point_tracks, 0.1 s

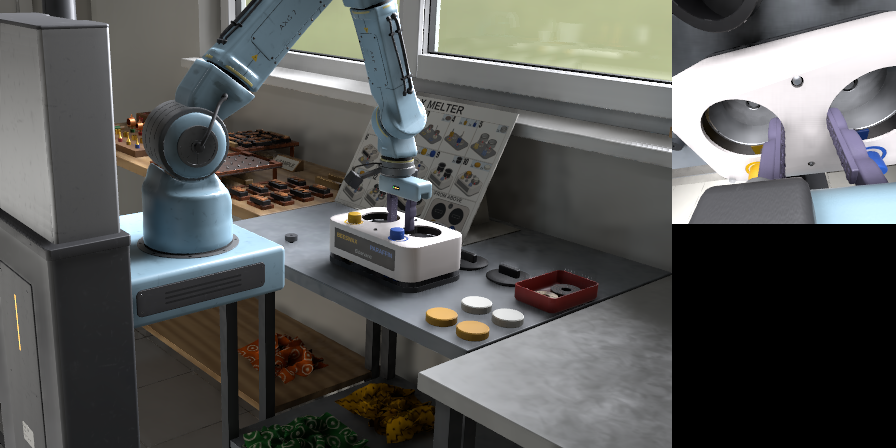R 111 -10 1614, -2 96 29, 63 24 -74, 36. Base. Camera 556, 2 -96 -29
0: (396.0, 156.3, 1.579)
1: (383.3, 214.5, 1.634)
2: (403.3, 221.4, 1.593)
base: (0.000, 0.000, 0.000)

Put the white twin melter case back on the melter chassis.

0: (397.1, 156.2, 1.580)
1: (385.9, 215.0, 1.632)
2: (402.6, 220.7, 1.597)
